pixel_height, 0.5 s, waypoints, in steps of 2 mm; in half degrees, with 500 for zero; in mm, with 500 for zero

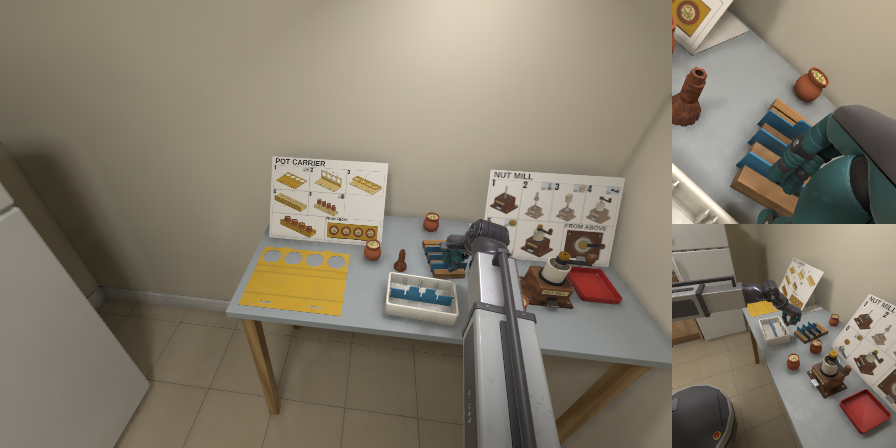R 340 673 677, -3 100 0, 7 1 100, 21, tips 15 29 122, 24 66 123, 6 65 123, -9 31 78, -18 32 70. Camera 1577, 0 61 79, 100 0 0

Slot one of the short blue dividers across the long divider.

R461253444499491498501t500500500i500500500m500500500r500500500l500500500
